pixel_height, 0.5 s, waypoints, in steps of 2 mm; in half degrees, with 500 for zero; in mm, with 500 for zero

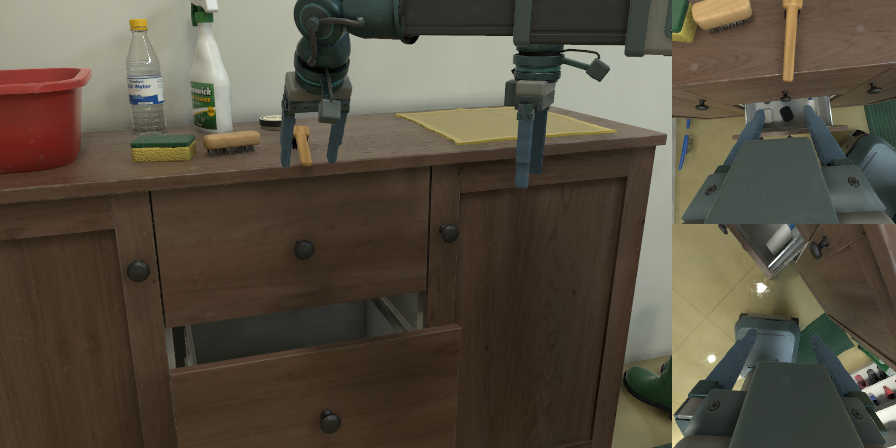R 285 244 934, 0 100 0, 48 0 88, 80. L -42 208 910, -14 85 51, 96 0 27, 57. Camera 1038, -1 33 95, 100 2 0

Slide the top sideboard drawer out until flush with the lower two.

R523239343500500500500 L310224362502500501500
